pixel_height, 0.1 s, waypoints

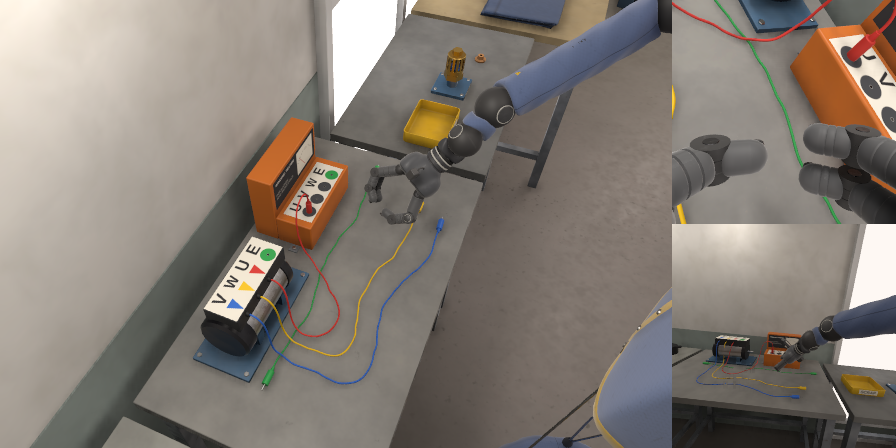R 87 1002 899, -72 68 -15, -52 -37 77, 23, tips 0 -23 159, 15 22 160, -15 22 160. Camera 1099, -1 76 65, 100 2 0

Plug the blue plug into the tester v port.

R407211077525477460501t500500501i500500500m500500500
